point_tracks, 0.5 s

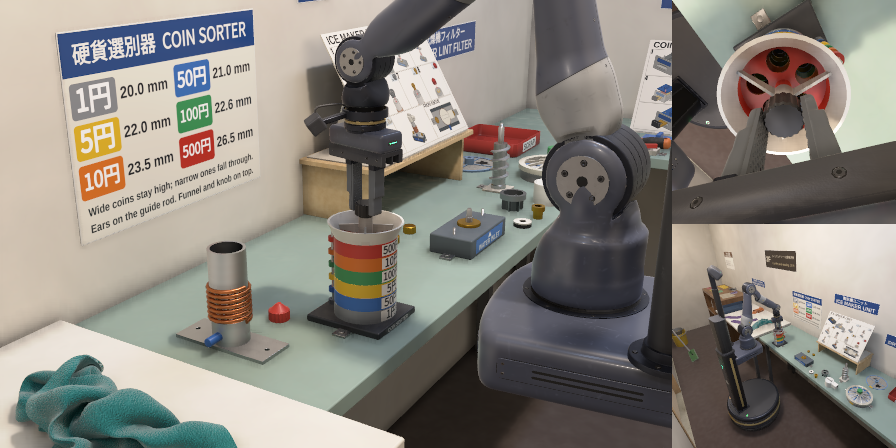R 45 -30 1276, 1 94 33, -70 -23 68, 31. Base. Camera 586, -1 -94 -33
0: (364.1, 127.2, 1.237)
1: (376.4, 206.9, 1.259)
2: (352.6, 199.9, 1.294)
base: (0.000, 0.000, 0.000)

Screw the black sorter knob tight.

0: (363.5, 127.3, 1.237)
1: (362.3, 205.5, 1.267)
2: (365.8, 201.5, 1.286)
